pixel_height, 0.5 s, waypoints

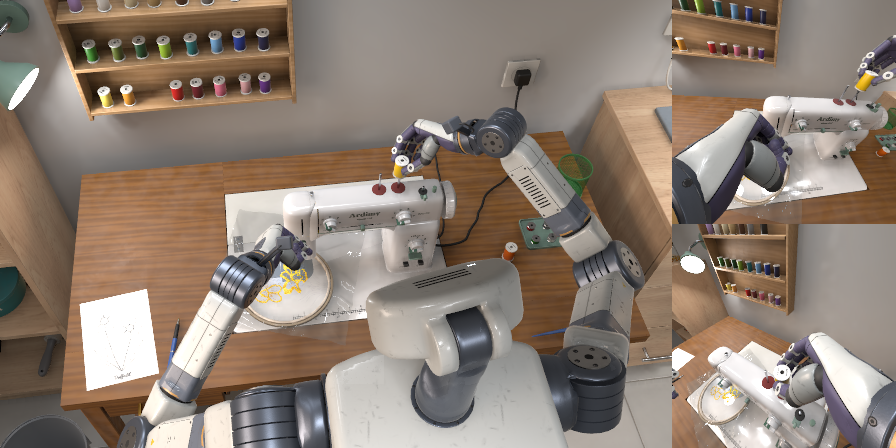R 147 1077 911, -56 80 -22, -39 -2 92, 19, tips 14 31 124, 21 64 125, 4 65 125, -12 60 122, -28 61 109. L -41 1161 755, 67 71 21, 30 0 -95, 0, tips 22 -44 80, 17 -47 124, 6 -43 74, -10 -40 67, -22 -38 60. Camera 1402, 1 82 58, 100 -1 0

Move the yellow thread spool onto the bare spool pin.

R400169303500500500485t502521493i499485495m500493497r500500500l500500500 L306251241t501500500i500500500m500500500r500500500l500500500
